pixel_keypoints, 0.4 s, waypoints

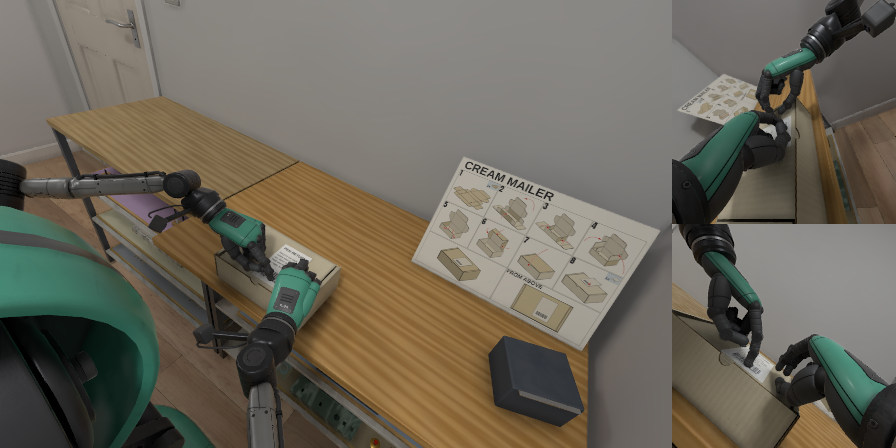R -79 118 649, 9 8 99, 25 -97 6, 9, tips 15 38 122, 24 62 125, 6 62 125, -10 40 66, -21 39 59. L -177 97 685, 14 83 54, -94 -6 34, 0, tips 33 -78 95, 26 -95 125, 5 -40 64, -10 -37 58, -22 -37 55. Base. Camera 1354, 14 -77 -62

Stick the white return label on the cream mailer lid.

R445599509456608506464570509t500475504i500499501m500500500r500500500l500500499 L427484570434549564442551565t500500500i504497500m500500501r500500500l500500500 B500500500
